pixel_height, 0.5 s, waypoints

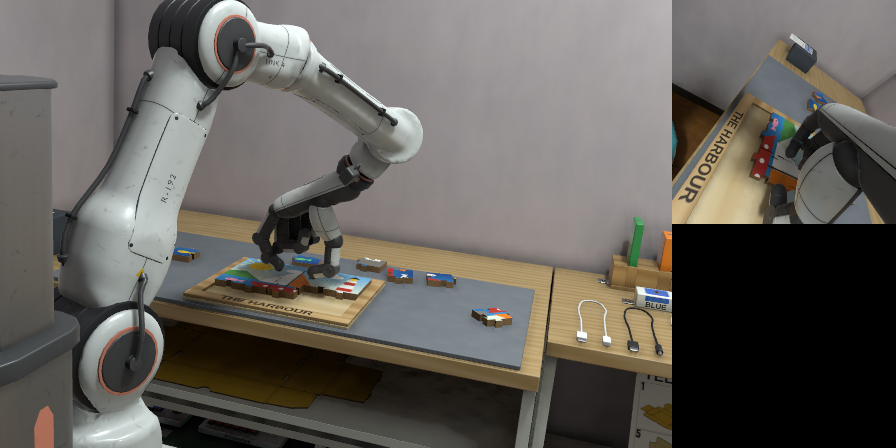R -38 392 1213, -2 100 0, -90 -1 43, 28, tips 24 33 155, 23 101 157, 9 63 98, -14 59 86, -31 57 79. Base. Camera 434, 2 24 97, 100 -8 0

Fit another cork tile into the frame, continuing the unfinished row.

R333277045501584499499t500501500i500501500m500499507r500498506l501498505
